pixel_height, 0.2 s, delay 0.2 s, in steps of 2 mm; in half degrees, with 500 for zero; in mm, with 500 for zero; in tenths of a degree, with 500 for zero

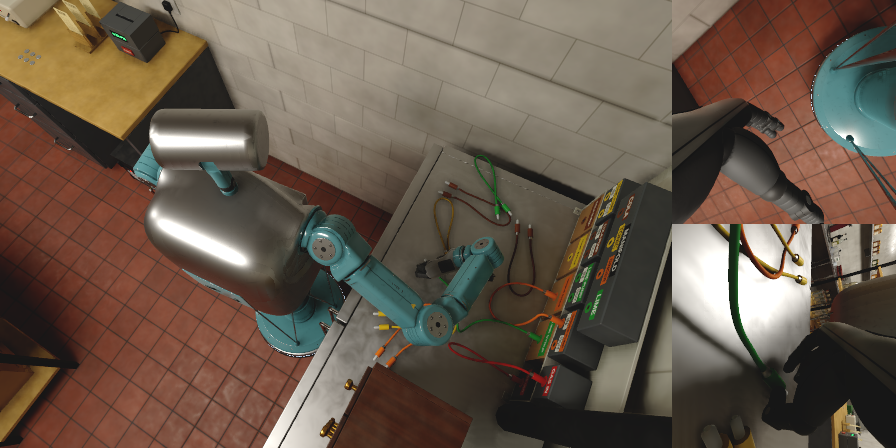R 228 1214 367, -21 88 43, -90 0 -44, 12, tips 17 28 106, 17 66 107, 6 43 74. L -446 1625 579, -28 66 -70, -13 -75 -65, 96, tips 15 12 123, 21 -106 124, 4 -106 125. Base. Camera 2282, -4 92 39, 100 5 0

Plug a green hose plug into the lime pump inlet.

R425265528500500500501t500500500i500500500m500500500 L249246329m500500500
